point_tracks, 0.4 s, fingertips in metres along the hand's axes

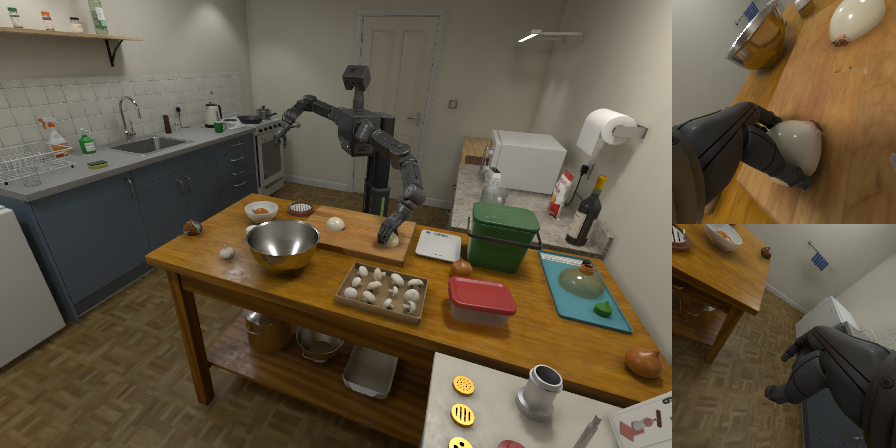R -339 -469 1986, -4 89 45, -69 30 -66, 26, tips 13 13 105, 12 65 105, 5 36 62, -9 34 55, -18 32 50. L 210 58 1309, -3 89 46, 88 -19 43, 73, tips 14 4 105, 18 -82 106, 3 -82 105, -11 -77 102, -23 -79 90. Base. Camera 693, 3 -89 -46
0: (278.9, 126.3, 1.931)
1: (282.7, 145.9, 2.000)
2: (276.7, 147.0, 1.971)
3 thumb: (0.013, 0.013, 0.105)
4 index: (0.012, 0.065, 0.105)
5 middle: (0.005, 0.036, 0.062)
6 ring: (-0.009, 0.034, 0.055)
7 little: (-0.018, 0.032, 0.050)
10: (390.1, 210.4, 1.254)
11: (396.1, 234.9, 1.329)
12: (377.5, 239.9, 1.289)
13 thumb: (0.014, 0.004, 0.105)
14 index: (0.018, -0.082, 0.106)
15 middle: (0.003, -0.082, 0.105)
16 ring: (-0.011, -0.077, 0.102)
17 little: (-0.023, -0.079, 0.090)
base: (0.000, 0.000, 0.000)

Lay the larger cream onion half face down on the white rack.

0: (279.0, 126.3, 1.932)
1: (282.8, 145.8, 2.002)
2: (276.8, 146.9, 1.972)
3 thumb: (0.013, 0.012, 0.104)
5 middle: (0.006, 0.036, 0.063)
7 little: (-0.018, 0.033, 0.050)
10: (391.3, 201.7, 1.238)
11: (395.8, 227.4, 1.309)
12: (379.9, 231.4, 1.275)
13 thumb: (0.012, -0.027, 0.106)
14 index: (0.017, -0.064, 0.108)
15 middle: (0.003, -0.069, 0.104)
16 ring: (-0.011, -0.076, 0.102)
